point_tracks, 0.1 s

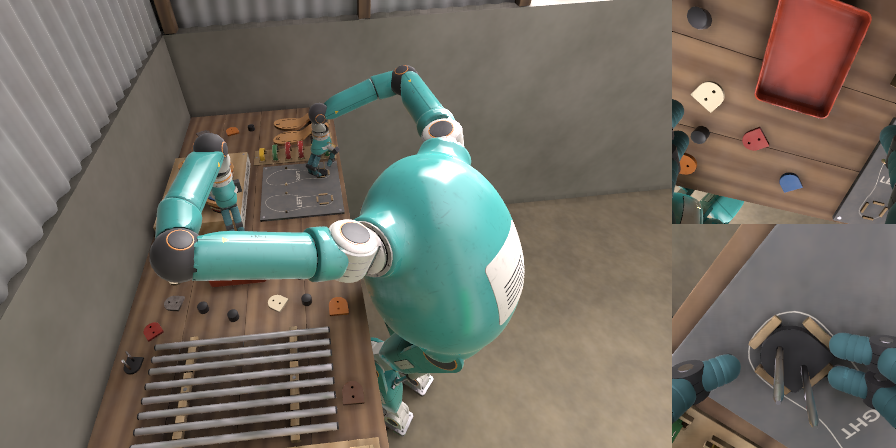R -49 -206 1524, 4 71 70, -62 57 -54, 55, tips 0 -36 134, 12 36 136, -12 36 135. L -267 -1 1060, 6 71 71, -34 -65 68, 126, tips 0 75 145, 12 -74 147, -12 -74 147. Base. Camera 956, -4 -71 -71
0: (320.2, 141.8, 1.439)
1: (328.4, 163.9, 1.544)
2: (315.8, 173.7, 1.503)
3: (0.000, -0.036, 0.134)
4: (0.012, 0.036, 0.136)
5: (-0.012, 0.036, 0.135)
10: (222.2, 187.6, 0.976)
11: (229.3, 205.3, 1.110)
12: (238.7, 241.4, 1.011)
13: (0.000, 0.075, 0.145)
14: (0.012, -0.074, 0.147)
15: (-0.012, -0.074, 0.147)
base: (0.000, 0.000, 0.000)

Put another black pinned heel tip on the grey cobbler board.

0: (320.0, 140.9, 1.438)
1: (329.5, 162.3, 1.546)
2: (314.4, 173.9, 1.498)
3: (0.000, -0.044, 0.145)
4: (0.012, 0.044, 0.147)
5: (-0.012, 0.044, 0.146)
10: (216.0, 194.4, 0.969)
11: (221.5, 213.9, 1.097)
12: (235.2, 245.2, 1.012)
13: (0.000, 0.063, 0.145)
14: (0.012, -0.062, 0.147)
15: (-0.012, -0.062, 0.147)
